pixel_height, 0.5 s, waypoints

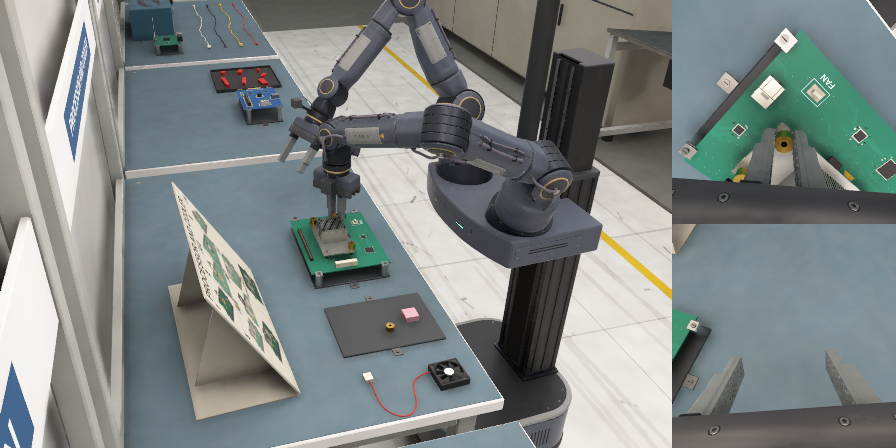R -119 792 1626, -50 77 -40, -63 0 78, 78. L 3 839 1428, 0 100 0, 81 0 -59, 17. Base. Camera 908, 0 52 86, 100 0 0

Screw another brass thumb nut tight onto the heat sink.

R291162116 L336215067500605500483 B500500500
